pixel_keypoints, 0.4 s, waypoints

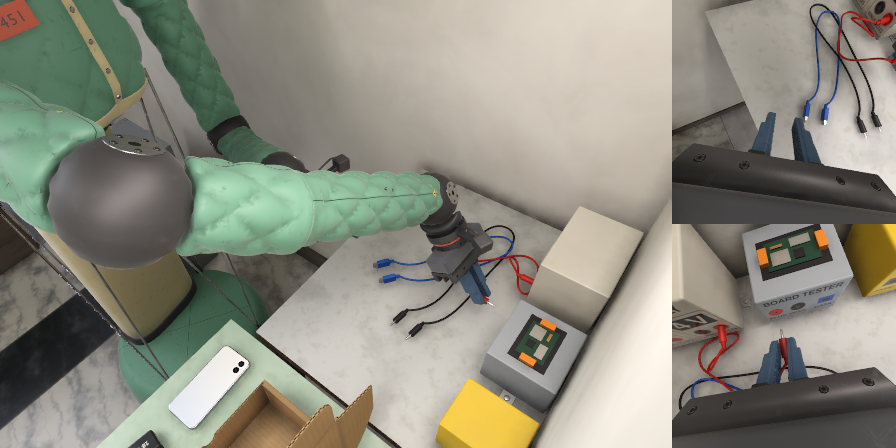R 259 125 854, 50 80 33, -66 60 -45, 10. L 36 4 958, 63 41 66, 23 72 -66, 24. Base. Camera 810, -9 -66 -75

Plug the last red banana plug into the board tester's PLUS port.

R622540506652610504647622509 L478462500 B500500500
